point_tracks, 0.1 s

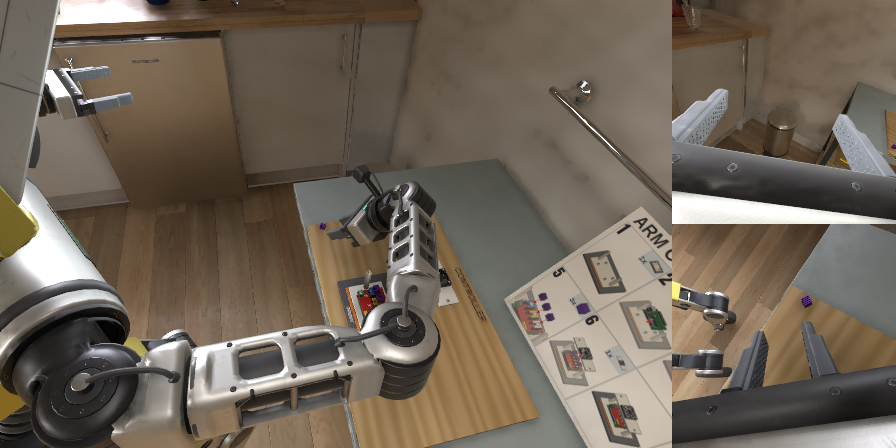R 8 8 830, -59 20 79, 55 -62 56, 36. L -469 -295 835, 75 -37 55, 64 63 -44, 110. Base. Camera 726, 5 -64 -76
0: (376.7, 214.6, 0.736)
1: (331.2, 235.0, 0.814)
2: (345.7, 218.6, 0.846)
10: (48.6, 94.8, 0.769)
11: (126.0, 99.0, 0.806)
12: (102.0, 69.8, 0.863)
base: (0.000, 0.000, 0.000)

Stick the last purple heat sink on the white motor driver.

0: (368.1, 200.7, 0.771)
1: (324.2, 225.7, 0.842)
2: (335.2, 208.6, 0.875)
10: (48.6, 94.9, 0.769)
11: (126.0, 99.0, 0.806)
12: (102.0, 69.9, 0.864)
